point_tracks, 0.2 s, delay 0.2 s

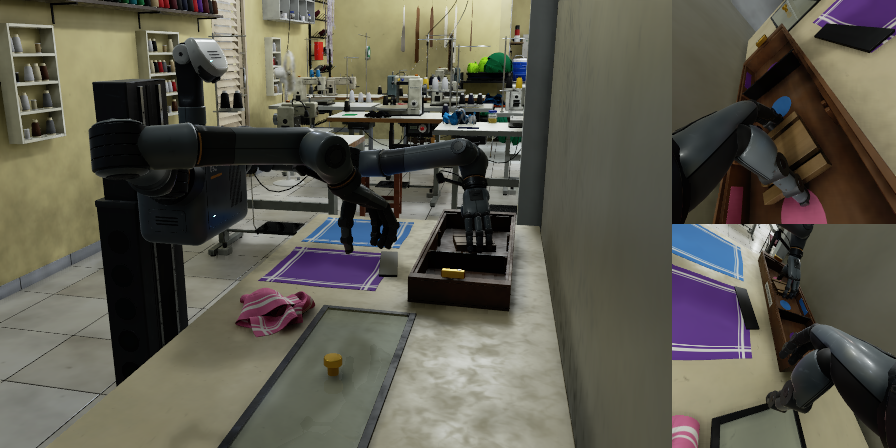R 55 38 1283, 1 97 25, 79 -16 59, 56, tips 17 11 123, 27 83 125, 6 83 124, -16 83 121. L 356 44 1670, 8 96 26, 9 -27 96, 96, tips 17 12 122, 29 -102 124, 6 -104 124, -18 -103 122. Base. Camera 501, -1 -97 -26
0: (362.8, 183.0, 1.253)
1: (347.9, 245.3, 1.261)
2: (376.8, 238.6, 1.305)
3: (0.017, 0.011, 0.123)
4: (0.027, 0.083, 0.125)
5: (0.006, 0.083, 0.124)
6: (-0.016, 0.083, 0.121)
10: (470.1, 195.2, 1.639)
11: (469.0, 233.7, 1.726)
12: (474.0, 246.7, 1.614)
13: (0.017, 0.012, 0.122)
14: (0.029, -0.102, 0.124)
15: (0.006, -0.104, 0.124)
16: (-0.018, -0.103, 0.122)
base: (0.000, 0.000, 0.000)

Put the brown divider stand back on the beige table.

0: (362.9, 183.0, 1.253)
1: (347.9, 245.3, 1.261)
2: (377.0, 238.6, 1.305)
10: (470.1, 195.6, 1.639)
11: (469.2, 234.6, 1.720)
12: (473.7, 246.3, 1.621)
13: (0.017, 0.004, 0.124)
14: (0.029, -0.096, 0.125)
15: (0.006, -0.105, 0.124)
16: (-0.018, -0.098, 0.121)
